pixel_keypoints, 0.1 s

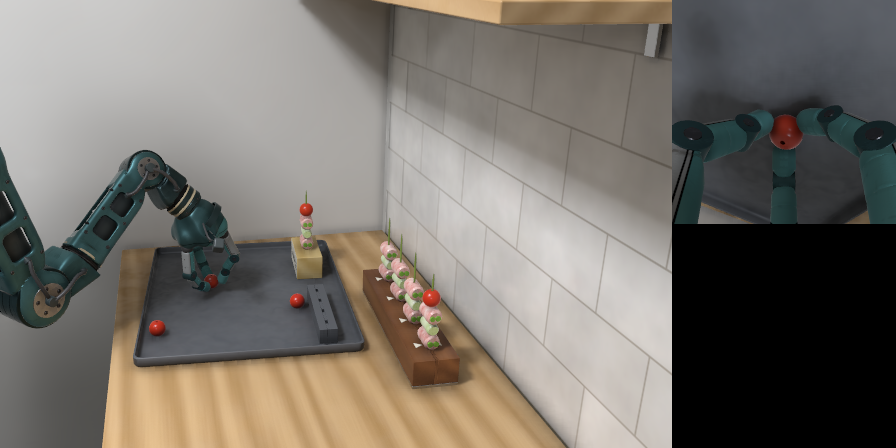R -230 99 1315, 10 84 54, -99 11 3, 21, tips 0 -18 153, 17 10 152, -16 9 153. Base. Camera 587, 1 -94 -35

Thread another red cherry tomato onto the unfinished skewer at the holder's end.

R370464489390546489377549489t500504498i496498498m506496497 B500500500
